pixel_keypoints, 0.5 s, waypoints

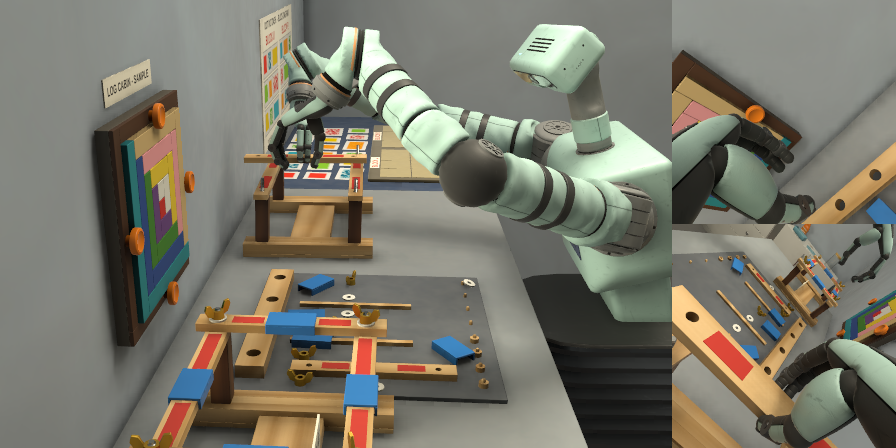R -63 -143 1613, -1 95 33, -4 33 -94, 25, tips 12 20 104, 17 57 105, 4 58 105. L -60 -103 1267, 1 94 34, 100 1 -5, 35, tips 13 -16 104, 17 -63 105, 4 -63 105. Base. Camera 625, 0 -94 -33

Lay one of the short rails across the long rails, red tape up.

R472315499472397495471403503t501517495i500490497m500493498 L462296499480405499448405499t500500500i500500500 B500500500
